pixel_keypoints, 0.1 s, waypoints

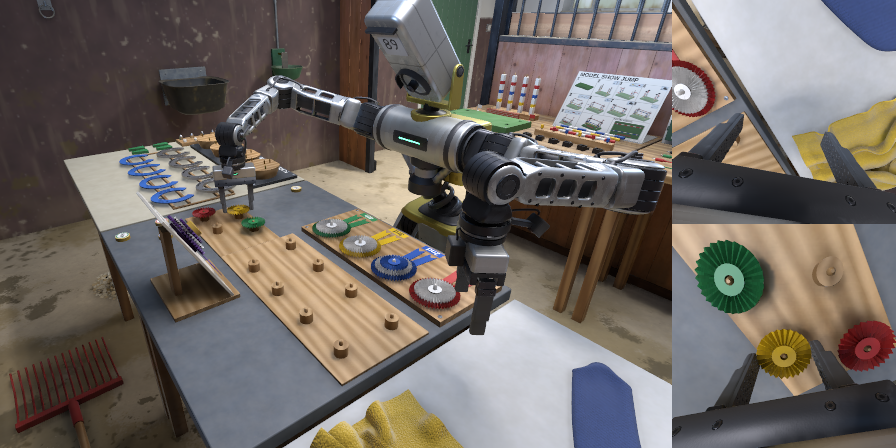R -280 -50 1191, 0 89 45, -96 13 -26, 63. L 208 125 650, 0 89 45, -6 45 -89, 95. Base. Camera 537, 0 -89 -45

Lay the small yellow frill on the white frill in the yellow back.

R397404492414462492388466493 L644517500 B500500500
